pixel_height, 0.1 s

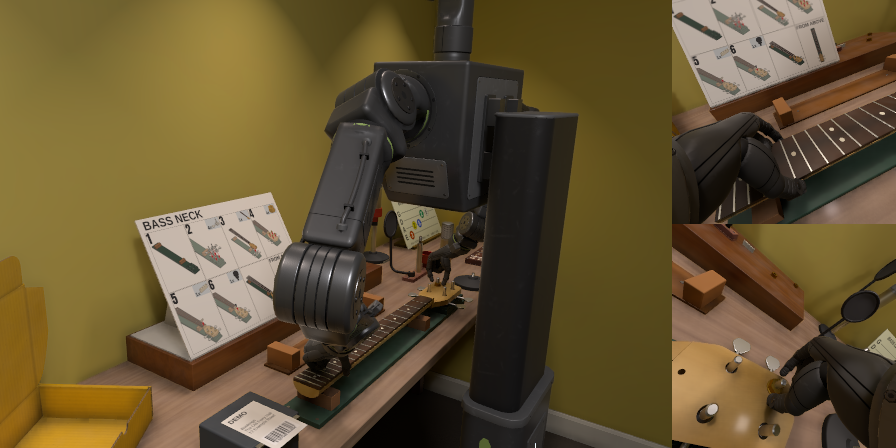R 307 513 1438, -1 100 0, -68 -1 73, 16, tips 12 20 105, 12 60 105, 6 36 62, -8 34 56, -18 33 50. L 6 520 941, 24 90 37, 84 0 -55, 34, tips 13 -8 104, 13 -71 106, 5 -38 53, -8 -36 47, -18 -35 43. Base. Camera 525, 1 24 97, 100 -3 0

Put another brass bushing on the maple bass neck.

R437274026500500500499t500500500i500500500m500500500r500500500l500500500 L331365005500500500485t502485499i500514499m500500500r500500500l500500500 B500500500
